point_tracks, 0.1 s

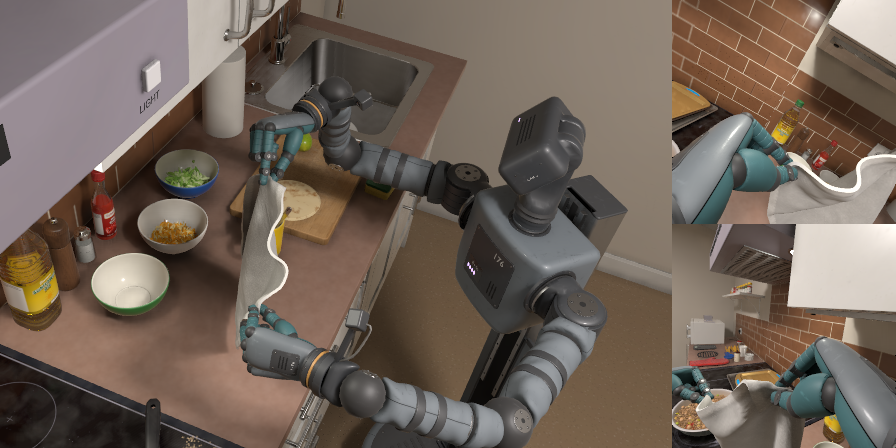R -113 -75 1126, -25 96 -14, -70 -28 -66, 0, tips 15 39 125, 17 54 126, 6 45 63, -10 43 56, -22 42 50. L -121 135 1053, -32 -39 86, 93 5 37, 0, tips 16 -38 126, 16 -53 126, 6 -45 63, -10 -43 56, -22 -42 51. Camera 1116, 12 -73 -68
0: (285.1, 109.0, 1.142)
1: (270.8, 179.2, 1.133)
2: (261.4, 175.3, 1.119)
3: (0.015, 0.039, 0.125)
4: (0.017, 0.054, 0.126)
5: (0.006, 0.045, 0.063)
6: (-0.010, 0.043, 0.056)
7: (-0.022, 0.042, 0.050)
10: (275.8, 354.5, 0.949)
11: (262.9, 311.0, 1.056)
12: (250.3, 310.9, 1.049)
13: (0.016, -0.038, 0.126)
14: (0.016, -0.053, 0.126)
15: (0.006, -0.045, 0.063)
16: (-0.010, -0.043, 0.056)
17: (-0.022, -0.042, 0.051)

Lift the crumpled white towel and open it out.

0: (287.0, 113.4, 1.158)
1: (274.9, 182.7, 1.145)
2: (264.8, 178.8, 1.133)
3: (0.018, 0.071, 0.110)
4: (0.023, 0.021, 0.110)
6: (-0.010, 0.044, 0.055)
7: (-0.021, 0.041, 0.051)
10: (279.4, 339.8, 0.922)
11: (260.8, 304.5, 1.031)
12: (248.2, 303.6, 1.023)
13: (0.017, -0.063, 0.117)
14: (0.020, -0.033, 0.118)
15: (0.006, -0.044, 0.063)
16: (-0.010, -0.044, 0.055)
17: (-0.021, -0.042, 0.051)
